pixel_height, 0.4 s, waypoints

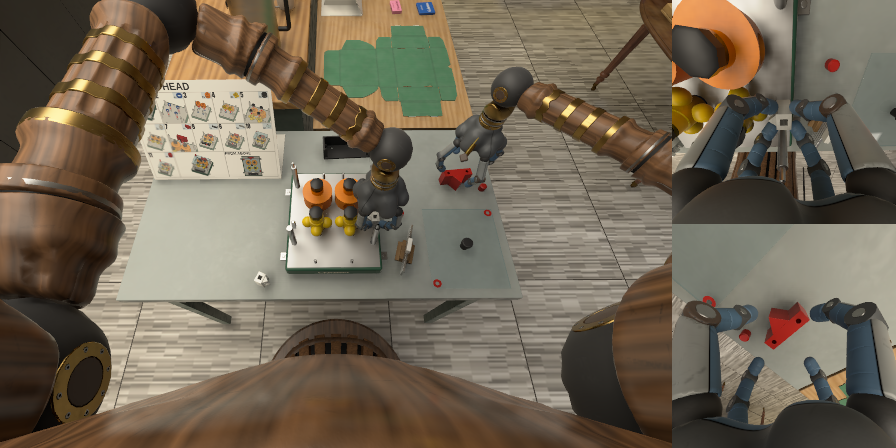R 386 749 560, 0 100 0, -10 0 99, 104, tips 0 -62 179, 61 0 179, 0 62 179, -62 0 179. L 106 736 376, 1 100 0, 71 -1 71, 29, tips 0 24 179, 25 0 178, 0 -25 178, -24 0 178. Base. Head 0 64. Camera 839, 0 90 44, 100 0 0

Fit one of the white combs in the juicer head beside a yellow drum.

R462165089500500500499t500501500i501500500m500500500r500500500 L374218092500500500485t500492496i489501495m498512494r510498495 B500500500
